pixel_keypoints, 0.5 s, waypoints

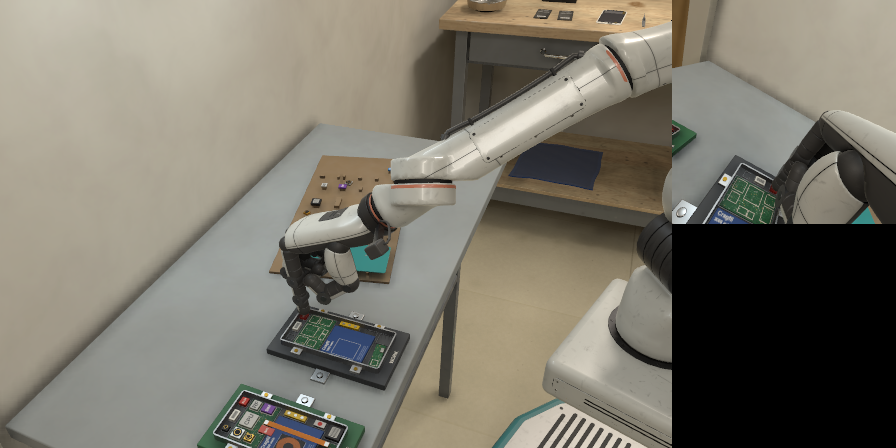R -46 129 983, -13 85 51, -90 -32 29, 0, tips 30 62 114, 24 71 178, 9 62 106, -14 57 94, -31 55 85. Base. Camera 706, -5 -82 -57

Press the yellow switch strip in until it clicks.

R517535476512633477501626477t500500500i501498499m500500500r500500500l500500501 B500500500
